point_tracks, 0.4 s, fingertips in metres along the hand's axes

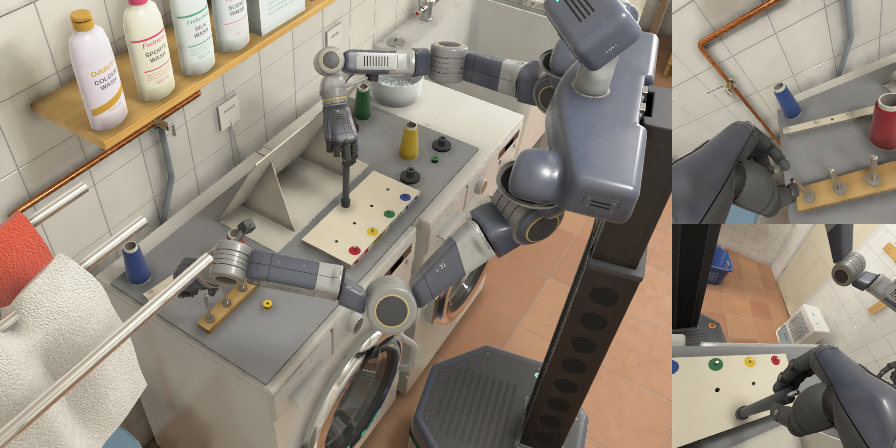R 25 -162 1662, 0 71 71, 24 69 -69, 10, tips 15 35 124, 23 60 125, 7 60 125, -10 43 56, -22 42 51. L -279 136 1432, 4 55 83, 91 33 -26, 8, tips 15 -30 124, 15 -63 126, 6 -44 74, -10 -41 66, -21 -39 60. Base. Camera 1229, 0 -72 -70
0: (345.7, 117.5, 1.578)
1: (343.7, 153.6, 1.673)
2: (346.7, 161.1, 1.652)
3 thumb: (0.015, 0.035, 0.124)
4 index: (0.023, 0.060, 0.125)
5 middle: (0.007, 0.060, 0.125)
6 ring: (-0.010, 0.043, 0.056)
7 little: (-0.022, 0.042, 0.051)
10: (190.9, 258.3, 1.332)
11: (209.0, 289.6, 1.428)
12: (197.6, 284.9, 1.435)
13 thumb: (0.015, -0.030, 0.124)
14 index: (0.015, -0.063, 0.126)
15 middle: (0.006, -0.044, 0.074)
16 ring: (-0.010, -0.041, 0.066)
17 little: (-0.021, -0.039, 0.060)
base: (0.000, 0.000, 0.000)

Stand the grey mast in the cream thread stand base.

0: (346.4, 117.5, 1.578)
1: (348.2, 155.5, 1.669)
2: (343.5, 159.6, 1.657)
3 thumb: (0.016, 0.055, 0.117)
4 index: (0.022, 0.051, 0.122)
5 middle: (0.006, 0.048, 0.120)
7 little: (-0.021, 0.041, 0.052)
10: (190.9, 258.0, 1.332)
11: (209.0, 289.3, 1.428)
12: (197.7, 284.7, 1.436)
14 index: (0.015, -0.063, 0.125)
15 middle: (0.006, -0.043, 0.074)
